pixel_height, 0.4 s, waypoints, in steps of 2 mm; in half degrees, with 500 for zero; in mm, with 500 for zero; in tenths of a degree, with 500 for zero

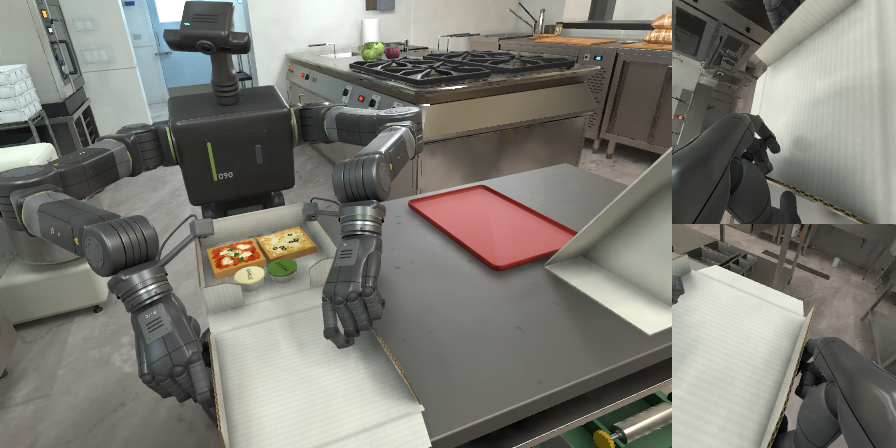R -184 435 403, 32 94 11, 33 0 -94, 27, tips 15 18 106, 16 77 108, 6 44 74, -10 40 66, -21 39 59. L 14 412 458, 28 94 -21, 52 3 85, 28, tips 13 -17 107, 16 -76 108, 6 -44 74, -10 -40 66, -21 -39 59. Base. Camera 1279, -3 46 89, 100 6 0

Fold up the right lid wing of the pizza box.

R221379422500498501501t505499500i500499500m500500499r500500500l500500500 L355343427495487514497t507497497i500499500m500500500r500500500l501500500 B500500500
